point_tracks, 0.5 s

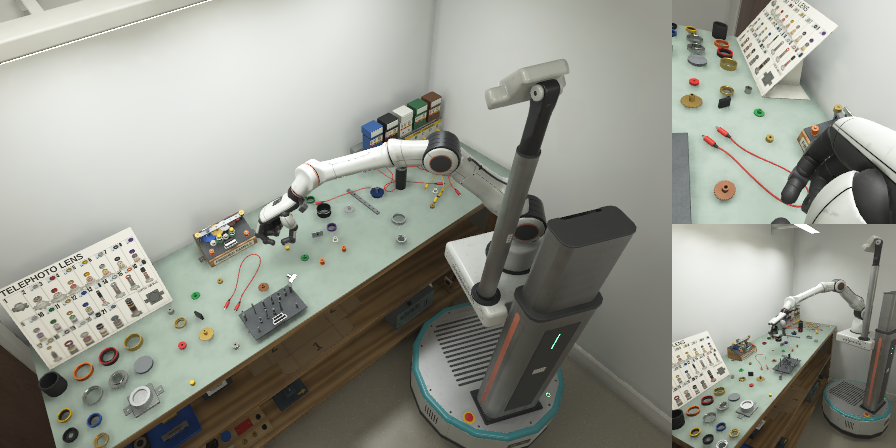R -199 72 1548, 6 83 55, -100 1 9, 6, tips 24 47 154, 25 87 157, 9 62 105, -14 57 93, -30 56 84. Base. Camera 2110, -7 -69 -72
0: (273.2, 214.5, 1.482)
1: (281.6, 243.5, 1.547)
2: (274.2, 243.6, 1.549)
3: (0.024, 0.047, 0.154)
4: (0.025, 0.087, 0.157)
5: (0.009, 0.062, 0.105)
6: (-0.014, 0.057, 0.093)
7: (-0.030, 0.056, 0.084)
base: (0.000, 0.000, 0.000)

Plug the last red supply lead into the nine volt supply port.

0: (273.2, 214.5, 1.483)
1: (281.5, 243.6, 1.548)
2: (274.1, 243.6, 1.550)
4: (0.025, 0.087, 0.156)
5: (0.009, 0.062, 0.106)
6: (-0.014, 0.058, 0.093)
base: (-0.019, 0.050, -0.002)
